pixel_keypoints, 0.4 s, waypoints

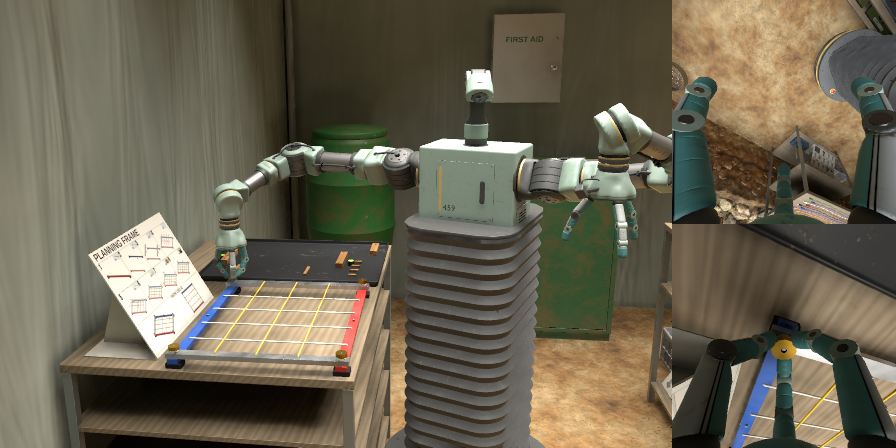R -316 156 2118, 2 97 25, 95 6 -30, 20, tips 0 -17 146, 15 8 146, -17 10 146. L 568 34 1453, 2 97 26, -86 -11 49, 142, tips 0 82 147, 71 -41 147, -71 -41 147. Base. Camera 743, -2 -97 -26

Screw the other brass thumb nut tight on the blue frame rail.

R394518499397573502396576496t500514494i483492491m517488490 L772439500 B500500500
